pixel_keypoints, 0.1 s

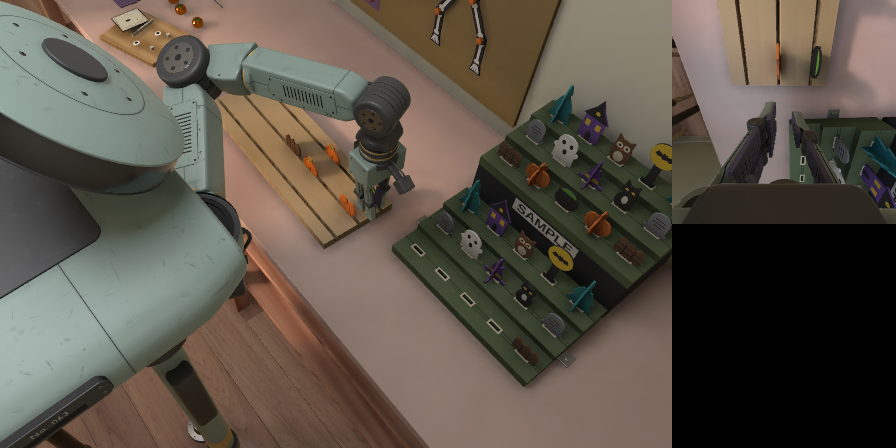R 69 -40 1103, 0 57 82, 81 -48 33, 20. Base. Camera 1800, 1 -56 -83

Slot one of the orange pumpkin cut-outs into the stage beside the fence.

R519386527508455525525441525 B500500500
